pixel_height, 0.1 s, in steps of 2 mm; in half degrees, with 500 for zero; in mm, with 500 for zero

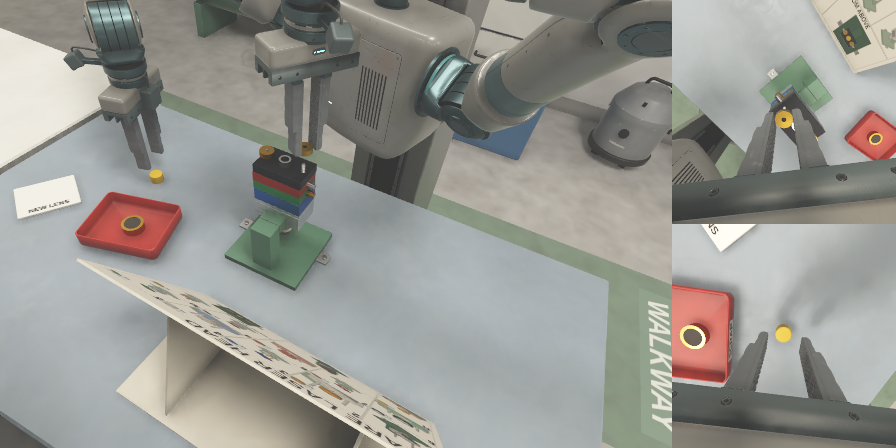R -326 579 698, 0 100 0, 19 0 98, 44. L -10 394 530, 1 100 0, -84 0 -54, 24. Camera 1495, 7 73 68, 100 -9 0

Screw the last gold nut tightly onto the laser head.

R149154458500500500500 L303141551500500500476
